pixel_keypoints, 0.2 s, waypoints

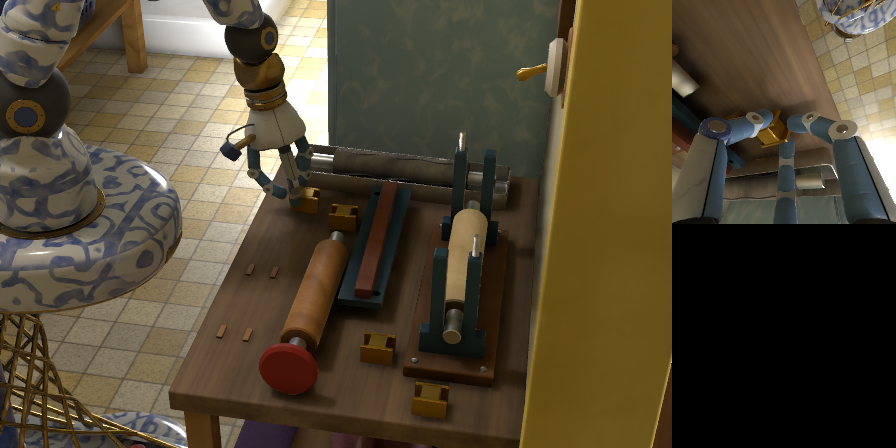R -69 -49 1536, 19 84 51, -32 -43 84, 23, tips 0 -22 147, 11 6 142, -18 14 147. Base. Camera 840, 0 -84 -55

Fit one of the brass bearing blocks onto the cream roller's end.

R446319484467432489462421481t500509497i500500500m506486495
